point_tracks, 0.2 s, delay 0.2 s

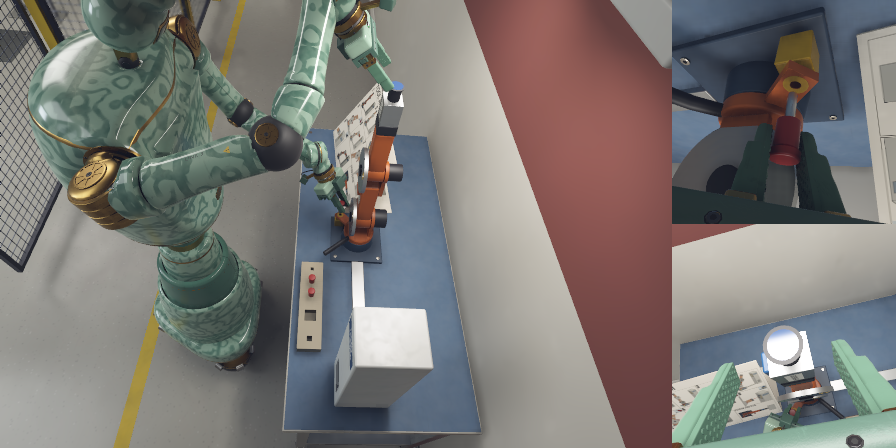R 104 -316 813, 59 46 66, -1 83 -56, 75. L 24 -59 1295, 44 73 53, 51 -69 52, 20. Base. Camera 1147, 9 -56 -82
0: (352.5, 25.5, 0.733)
1: (383.4, 57.8, 0.839)
2: (386.3, 85.5, 0.786)
10: (326.2, 176.7, 1.231)
11: (345.4, 201.2, 1.305)
12: (339.3, 209.3, 1.284)
base: (0.000, 0.000, 0.000)

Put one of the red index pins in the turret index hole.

0: (352.5, 25.6, 0.733)
1: (383.4, 57.9, 0.839)
2: (386.3, 85.6, 0.786)
10: (326.4, 179.8, 1.241)
11: (344.1, 205.7, 1.311)
12: (341.2, 209.7, 1.300)
